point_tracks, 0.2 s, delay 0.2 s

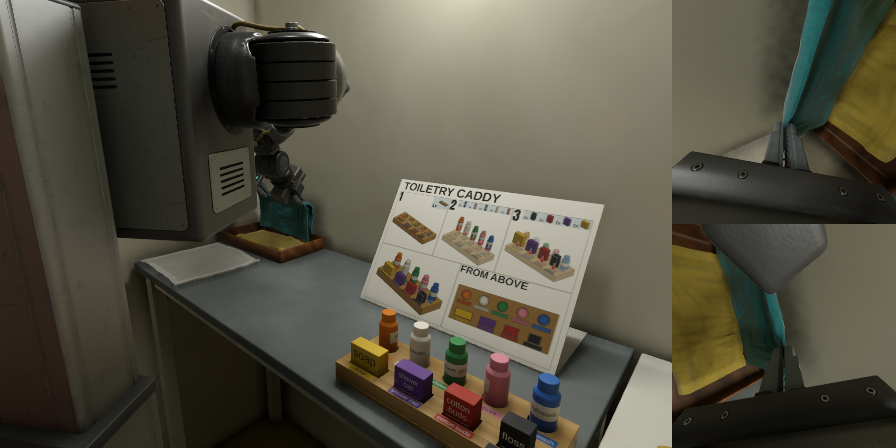R -113 -75 1255, 28 42 86, 47 -85 26, 4. L -243 -107 1374, 28 42 86, -46 85 -26, 4. Camera 1219, -1 -96 -27
0: (283.7, 179.3, 1.151)
1: (297.0, 202.3, 1.251)
2: (300.8, 195.9, 1.258)
10: (247.3, 173.3, 1.270)
11: (262.1, 194.7, 1.371)
12: (265.7, 188.8, 1.377)

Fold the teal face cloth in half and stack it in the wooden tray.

0: (284.0, 183.0, 1.155)
1: (297.2, 205.7, 1.255)
2: (301.1, 199.2, 1.261)
10: (247.8, 176.8, 1.274)
11: (262.5, 197.9, 1.374)
12: (266.1, 191.9, 1.381)
